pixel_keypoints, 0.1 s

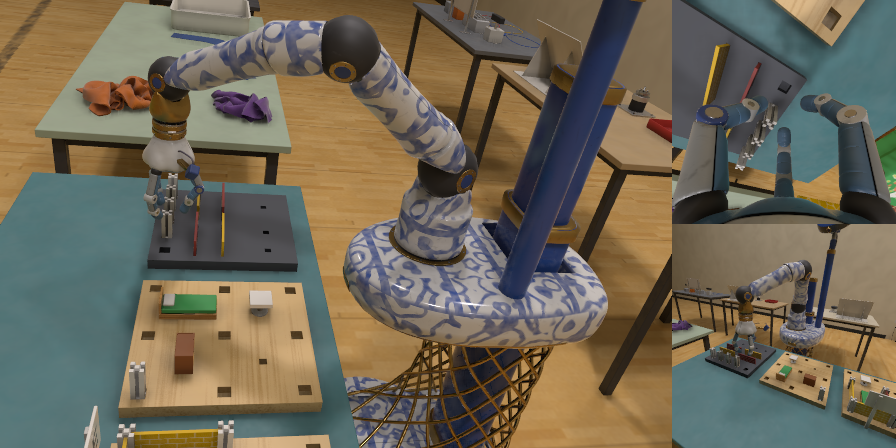R -325 -35 1105, -17 85 50, -97 -5 -24, 44, tips 0 -29 146, 26 15 147, -26 15 147. Base. Camera 692, 15 -85 -51

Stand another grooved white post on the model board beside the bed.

R335378538352462537316458537t500500500i500500500m500500500 B500500500
